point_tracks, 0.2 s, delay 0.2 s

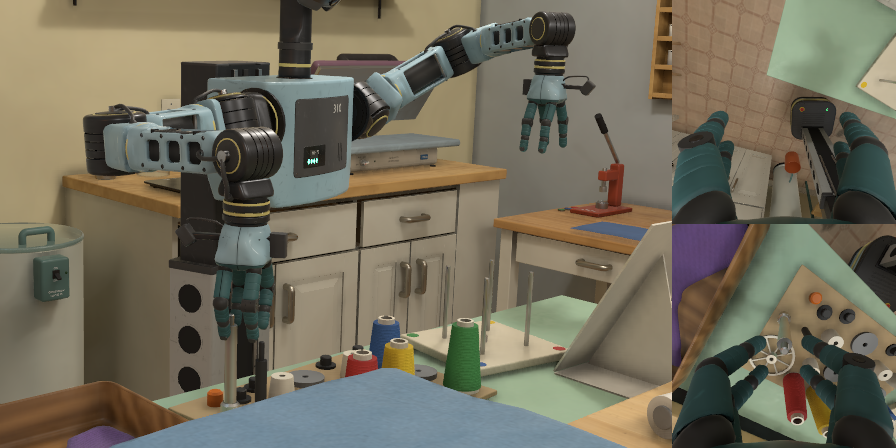R -119 129 1321, -4 98 19, 17 -18 97, 36, tips 19 -26 131, 19 26 131, -19 26 131, -19 -26 131. L 410 -160 2014, -3 98 19, -49 15 -86, 112, tips 19 66 131, 19 -66 131, -19 -66 131, -19 66 131. Base. Camera 524, 3 -98 -19
0: (245.0, 231.8, 1.298)
1: (237.5, 328.8, 1.294)
2: (248.5, 316.9, 1.348)
3: (0.019, -0.026, 0.131)
4: (0.019, 0.026, 0.131)
5: (-0.019, 0.026, 0.131)
6: (-0.019, -0.026, 0.131)
10: (547.4, 80.6, 1.992)
11: (532.1, 144.7, 1.958)
12: (553.3, 139.4, 2.071)
13: (0.019, 0.066, 0.131)
14: (0.019, -0.066, 0.131)
15: (-0.019, -0.066, 0.131)
16: (-0.019, 0.066, 0.131)
base: (0.000, 0.000, 0.000)

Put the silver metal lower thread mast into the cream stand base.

0: (243.8, 252.9, 1.303)
1: (236.6, 349.7, 1.299)
2: (247.7, 337.0, 1.353)
5: (-0.019, 0.027, 0.131)
10: (547.3, 80.6, 1.992)
11: (532.0, 144.7, 1.958)
12: (553.2, 139.4, 2.071)
